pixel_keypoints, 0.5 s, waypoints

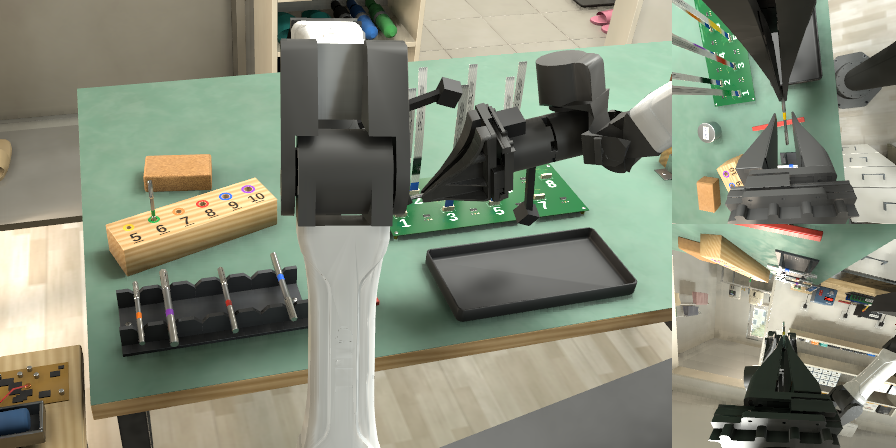R 115 -36 996, -97 24 -3, 20 69 -69, 4. L 80 -39 984, 32 60 73, 20 71 -68, 20. Camera 721, 5 -80 -60

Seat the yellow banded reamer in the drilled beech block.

R688420500592447498596462502 L536349503568468505561437501
